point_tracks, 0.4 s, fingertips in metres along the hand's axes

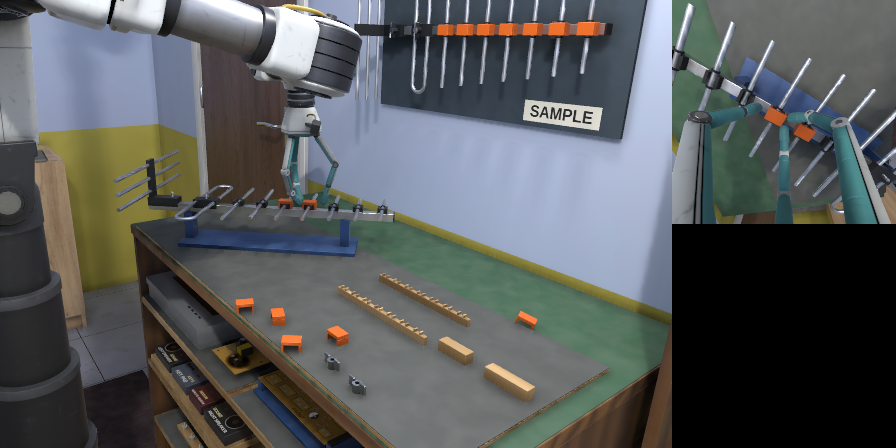R -74 -55 1215, 0 95 32, -99 -3 10, 33, tips 0 -45 200, 11 6 199, -11 6 199. Base. Camera 453, 2 -95 -32
0: (300.8, 144.4, 1.177)
1: (313.8, 198.6, 1.213)
2: (290.0, 197.8, 1.218)
3 thumb: (0.000, -0.045, 0.200)
4 index: (0.011, 0.006, 0.199)
5 middle: (-0.011, 0.006, 0.199)
base: (0.000, 0.000, 0.000)

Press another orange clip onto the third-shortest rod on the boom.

0: (300.8, 137.5, 1.170)
1: (313.0, 192.2, 1.206)
2: (290.5, 191.4, 1.211)
3 thumb: (0.000, -0.043, 0.200)
4 index: (0.010, 0.005, 0.200)
5 middle: (-0.010, 0.006, 0.199)
